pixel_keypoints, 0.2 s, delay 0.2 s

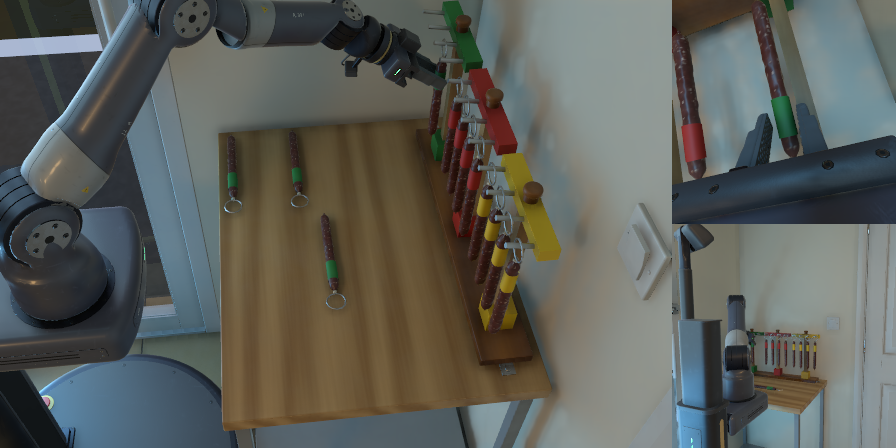R 186 -273 1355, 81 30 50, -12 -75 65, 29. Base. Camera 1078, 1 -66 -75

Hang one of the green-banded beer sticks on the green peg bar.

R548238499600287503596270496
